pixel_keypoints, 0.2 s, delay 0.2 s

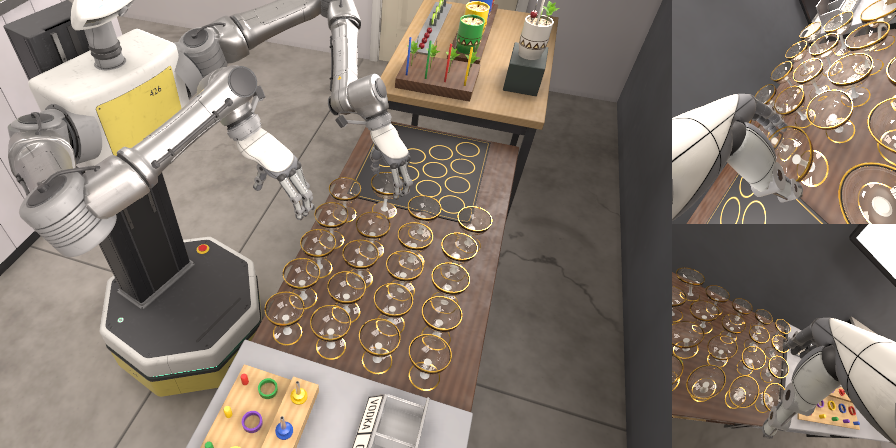R -106 -59 1056, 0 69 72, 82 41 -40, 104, tips 9 -10 133, 25 112 135, 7 113 135, -11 113 131. L 130 -106 1349, 0 69 72, -60 -58 55, 79, tips 11 -4 134, 25 -98 135, 6 -100 135, -11 -44 64. Base. Camera 1043, 0 -69 -72

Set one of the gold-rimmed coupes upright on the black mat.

R442384500423437500471473500 L577353535560397527584420538t500487500i499506500m500507499r500499497
